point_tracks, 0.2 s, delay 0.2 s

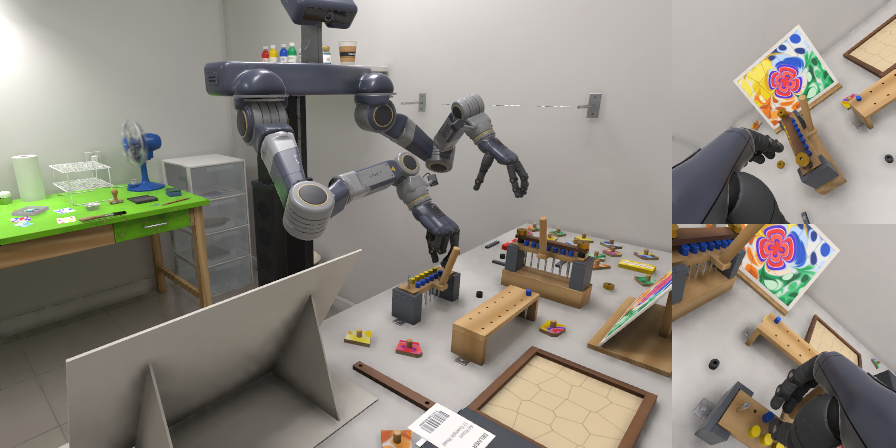R 253 84 1051, 1 96 29, 72 19 -66, 9, tips 15 33 124, 23 55 124, 6 60 125, -10 43 56, -22 42 51. L 432 -92 1170, 0 96 29, -71 -20 67, 96, tips 15 12 123, 21 -106 124, 4 -106 125, -13 -107 122, -28 -104 102. Base. Camera 509, -1 -96 -29
0: (443.0, 209.9, 1.016)
1: (434.6, 256.5, 1.061)
2: (445.3, 259.5, 1.041)
3: (0.015, 0.033, 0.124)
4: (0.023, 0.055, 0.124)
5: (0.006, 0.060, 0.125)
6: (-0.010, 0.043, 0.056)
7: (-0.022, 0.042, 0.051)
10: (501.0, 143.4, 1.135)
11: (476.2, 185.5, 1.209)
12: (517.8, 191.9, 1.131)
13: (0.015, 0.012, 0.123)
14: (0.021, -0.106, 0.124)
15: (0.004, -0.106, 0.125)
16: (-0.013, -0.107, 0.122)
17: (-0.028, -0.104, 0.102)
base: (0.000, 0.000, 0.000)

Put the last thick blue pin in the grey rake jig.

0: (457.1, 181.1, 0.983)
1: (447.0, 230.3, 1.029)
2: (460.1, 233.2, 1.007)
4: (0.023, 0.061, 0.126)
5: (0.007, 0.061, 0.125)
6: (-0.010, 0.040, 0.061)
7: (-0.022, 0.040, 0.055)
10: (501.1, 143.5, 1.135)
11: (476.2, 185.6, 1.209)
12: (517.9, 192.0, 1.131)
